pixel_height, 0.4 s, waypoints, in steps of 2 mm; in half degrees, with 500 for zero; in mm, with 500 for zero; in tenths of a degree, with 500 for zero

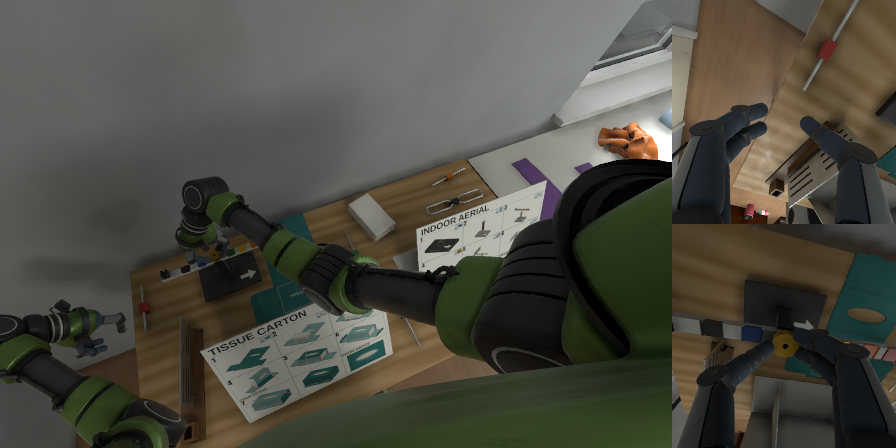R -337 776 351, 1 100 0, 77 -1 63, 20, tips 0 -19 144, 12 18 146, -12 18 146. L -571 817 142, 0 100 0, 72 0 69, 36, tips 0 27 145, 12 -26 146, -12 -26 146. Base. Camera 1708, 0 87 50, 100 0 0

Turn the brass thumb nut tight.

R212254467500602501485t500509497i500492497m500491497 L109336446500500500501t500500499i500500500m500500500 B500500500
